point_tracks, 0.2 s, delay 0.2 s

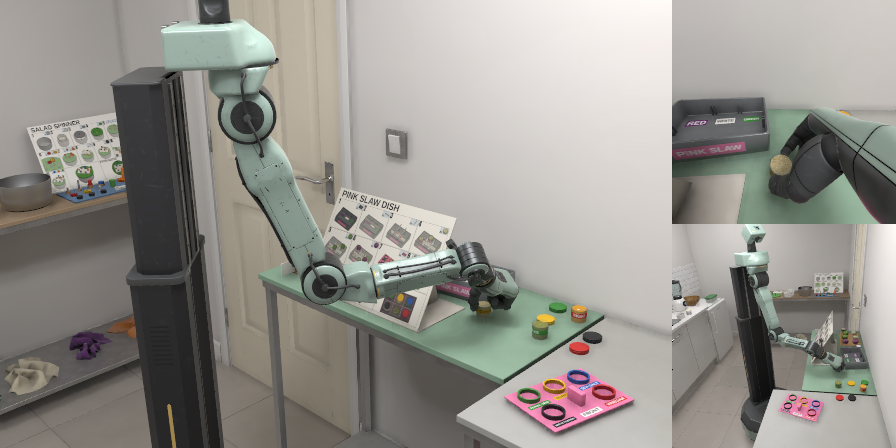R 382 205 1959, -15 67 73, 93 -15 33, 20, tips 20 29 149, 20 84 150, 8 52 89, -13 48 80. Base. Camera 891, -4 -94 -33
0: (498.0, 273.9, 1.872)
1: (476.8, 304.2, 1.952)
2: (490.2, 301.4, 1.966)
3: (0.020, 0.029, 0.149)
4: (0.020, 0.084, 0.150)
5: (0.008, 0.052, 0.089)
6: (-0.013, 0.048, 0.080)
base: (0.000, 0.000, 0.000)

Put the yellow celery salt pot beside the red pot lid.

0: (497.9, 273.9, 1.872)
1: (479.6, 303.6, 1.955)
2: (487.4, 302.0, 1.963)
3: (0.020, 0.036, 0.147)
4: (0.021, 0.075, 0.148)
5: (0.008, 0.052, 0.085)
6: (-0.014, 0.048, 0.076)
